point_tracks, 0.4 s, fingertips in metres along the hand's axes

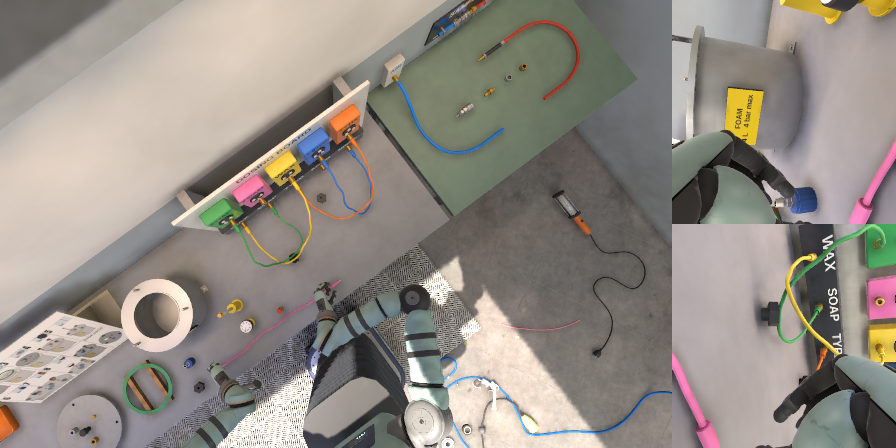R -18 222 1237, 43 -32 84, -61 -80 1, 13, tips 13 21 104, 13 57 105, 5 36 63. L -407 505 1221, -47 34 82, 58 82 -1, 13, tips 13 -21 105, 13 -58 105, 5 -36 62. Base. Camera 1323, -1 -6 -100
0: (312.7, 305.7, 1.136)
1: (332.5, 291.5, 1.237)
2: (326.7, 283.8, 1.237)
3 thumb: (0.013, 0.021, 0.104)
4 index: (0.013, 0.057, 0.105)
5 middle: (0.005, 0.036, 0.063)
10: (222.1, 372.2, 1.123)
11: (217.4, 376.2, 1.221)
12: (211.7, 368.1, 1.221)
13 thumb: (0.013, -0.021, 0.105)
14 index: (0.013, -0.058, 0.105)
15 middle: (0.005, -0.036, 0.062)
base: (0.000, 0.000, 0.000)

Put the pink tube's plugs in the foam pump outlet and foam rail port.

0: (313.4, 304.6, 1.158)
1: (332.8, 290.8, 1.259)
2: (327.1, 283.2, 1.260)
4 index: (0.013, 0.058, 0.105)
5 middle: (0.005, 0.036, 0.062)
10: (224.7, 369.4, 1.150)
11: (220.0, 373.4, 1.248)
12: (214.5, 365.5, 1.248)
13 thumb: (0.012, -0.021, 0.105)
15 middle: (0.005, -0.036, 0.063)
